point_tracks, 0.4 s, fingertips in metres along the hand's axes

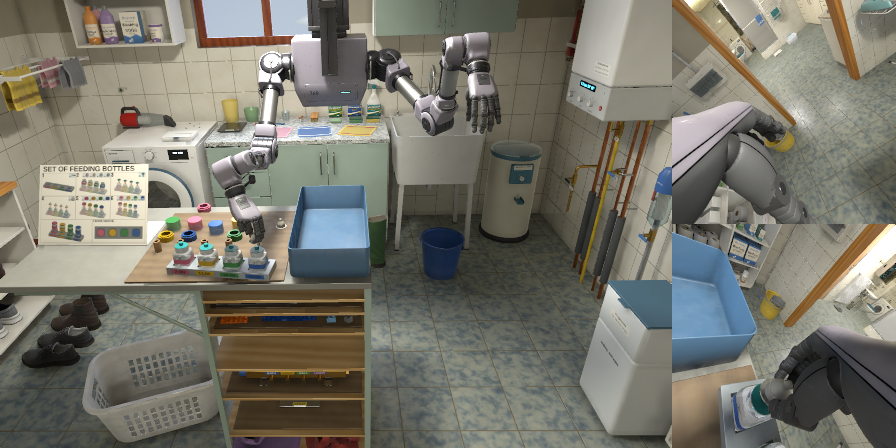R -256 40 1461, 3 88 47, 63 35 -69, 20, tips 14 29 124, 22 65 126, 5 63 124, -12 43 56, -28 40 51. L 398 -293 1343, 3 88 46, 1 -47 89, 96, tips 15 12 123, 26 -105 124, 5 -106 125, -16 -106 122, -40 -102 103. Base. Camera 851, -3 -88 -47
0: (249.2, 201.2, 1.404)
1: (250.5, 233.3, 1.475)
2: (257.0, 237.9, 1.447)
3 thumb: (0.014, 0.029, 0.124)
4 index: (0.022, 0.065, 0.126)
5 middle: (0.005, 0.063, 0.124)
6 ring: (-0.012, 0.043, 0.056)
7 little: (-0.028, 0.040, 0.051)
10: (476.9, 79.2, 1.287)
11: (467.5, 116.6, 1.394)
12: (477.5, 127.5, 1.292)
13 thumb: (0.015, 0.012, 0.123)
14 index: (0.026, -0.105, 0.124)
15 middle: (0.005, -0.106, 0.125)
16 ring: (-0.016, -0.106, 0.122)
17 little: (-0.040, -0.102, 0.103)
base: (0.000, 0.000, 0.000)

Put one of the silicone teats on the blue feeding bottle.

0: (249.5, 204.4, 1.407)
1: (251.8, 237.3, 1.472)
2: (255.8, 240.2, 1.454)
3 thumb: (0.016, 0.039, 0.122)
4 index: (0.021, 0.059, 0.124)
5 middle: (0.005, 0.060, 0.123)
7 little: (-0.027, 0.040, 0.051)
10: (477.0, 79.3, 1.288)
11: (467.5, 116.7, 1.395)
12: (477.5, 127.6, 1.292)
